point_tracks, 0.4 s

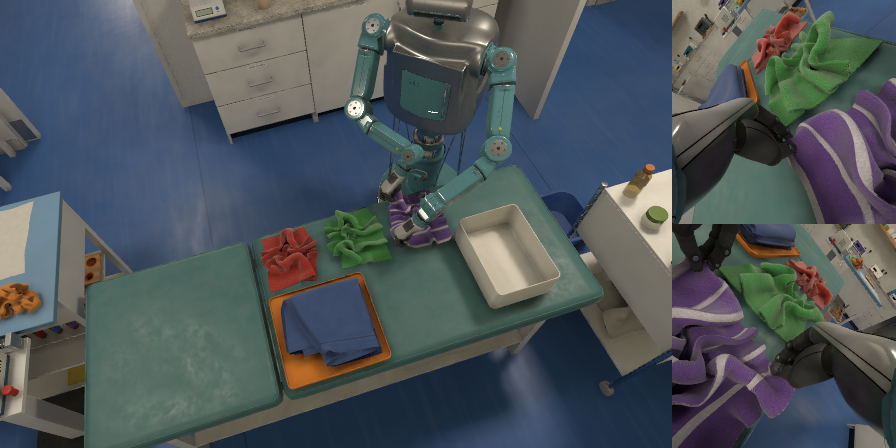R 225 -102 1842, 15 50 85, -89 44 -10, 0, tips 14 50 120, 23 46 122, 3 58 125. L 262 65 1734, 16 51 84, 92 -38 6, 0, tips 19 -43 123, 22 -58 126, 4 -53 123. Base. Camera 2253, -7 -54 -84
0: (389.5, 180.3, 1.740)
1: (393.2, 196.5, 1.843)
2: (388.9, 198.7, 1.841)
3: (0.014, 0.050, 0.120)
4: (0.023, 0.046, 0.122)
5: (0.003, 0.058, 0.125)
10: (403.0, 224.1, 1.633)
11: (406.6, 239.2, 1.735)
12: (401.8, 241.2, 1.734)
13: (0.019, -0.043, 0.123)
14: (0.022, -0.058, 0.126)
15: (0.004, -0.053, 0.123)
base: (0.000, 0.000, 0.000)

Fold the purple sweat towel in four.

0: (387.3, 174.0, 1.715)
1: (390.2, 191.1, 1.818)
2: (385.8, 193.2, 1.816)
3: (0.019, 0.069, 0.110)
4: (0.019, 0.037, 0.116)
5: (0.004, 0.047, 0.120)
10: (404.4, 220.4, 1.601)
11: (407.1, 236.4, 1.702)
12: (402.2, 238.4, 1.701)
13: (0.019, -0.070, 0.109)
14: (0.020, -0.035, 0.115)
15: (0.005, -0.047, 0.121)
